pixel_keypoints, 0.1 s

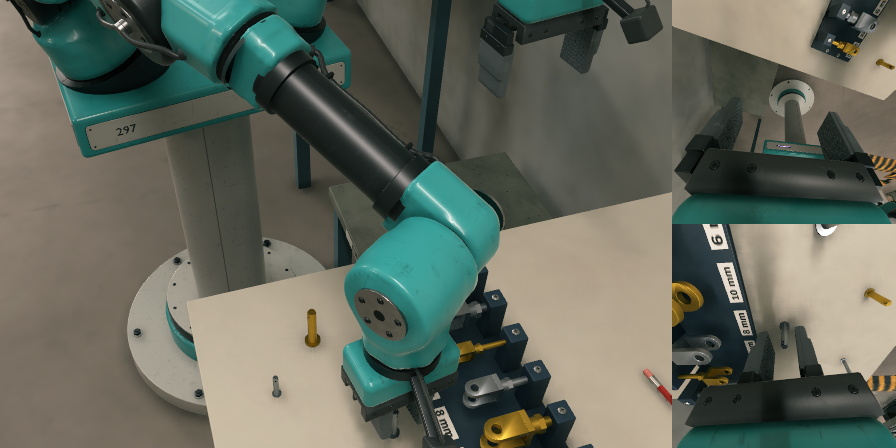R 59 182 710, 0 71 71, -91 30 -30, 28. L 207 -163 748, 0 71 71, -91 30 -30, 94. Camera 1497, 0 -71 -71

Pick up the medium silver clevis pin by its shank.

R565673508 L723117500
